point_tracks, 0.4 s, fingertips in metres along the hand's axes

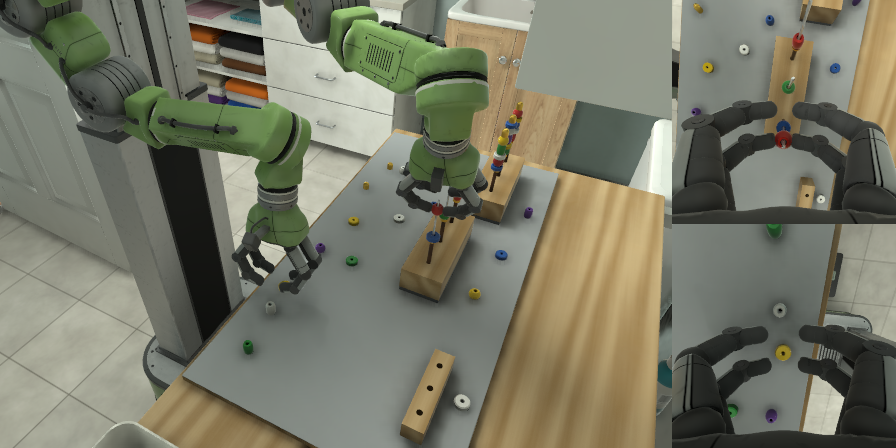R -97 96 821, -7 87 50, -93 -23 28, 27, tips 18 -22 130, 18 22 131, -18 22 130, -18 -21 130. L 163 -33 780, 13 50 86, 93 23 -27, 13, tips 18 15 131, 18 -14 131, -18 -15 131, -18 15 131. Base. Camera 649, 0 -77 -64
0: (276.5, 218.0, 0.761)
1: (288.9, 285.4, 0.815)
2: (262.9, 277.8, 0.828)
3 thumb: (0.018, -0.022, 0.130)
4 index: (0.018, 0.022, 0.131)
5 middle: (-0.018, 0.022, 0.130)
6 ring: (-0.018, -0.021, 0.130)
10: (443.7, 154.7, 0.677)
11: (449.8, 204.3, 0.775)
12: (428.8, 199.6, 0.785)
13 thumb: (0.018, 0.015, 0.131)
14 index: (0.018, -0.014, 0.131)
15 middle: (-0.018, -0.015, 0.131)
16 ring: (-0.018, 0.015, 0.131)
base: (0.000, 0.000, 0.000)

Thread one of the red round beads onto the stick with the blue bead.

0: (276.6, 217.9, 0.762)
1: (289.0, 285.3, 0.815)
2: (262.9, 277.7, 0.828)
3 thumb: (0.018, -0.022, 0.131)
10: (439.8, 179.5, 0.703)
11: (447.6, 224.9, 0.801)
12: (424.7, 219.5, 0.811)
13 thumb: (0.018, 0.018, 0.131)
14 index: (0.018, -0.017, 0.131)
15 middle: (-0.018, -0.014, 0.130)
16 ring: (-0.018, 0.013, 0.129)
